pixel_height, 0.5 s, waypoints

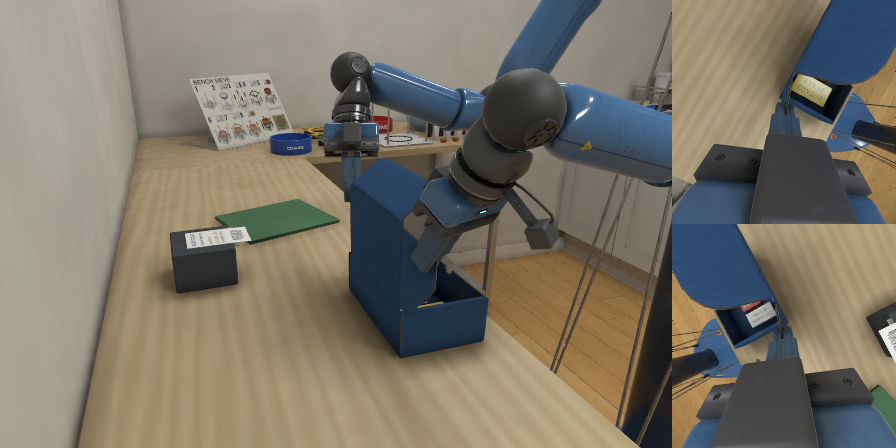R 24 263 842, -1 86 -50, -100 -1 1, 2. L 110 264 578, -30 87 40, 80 0 59, 2. Base. Camera 432, 0 35 94, 100 1 0

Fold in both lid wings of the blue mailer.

R376200162492606507498 L440247163502394511498 B500500500
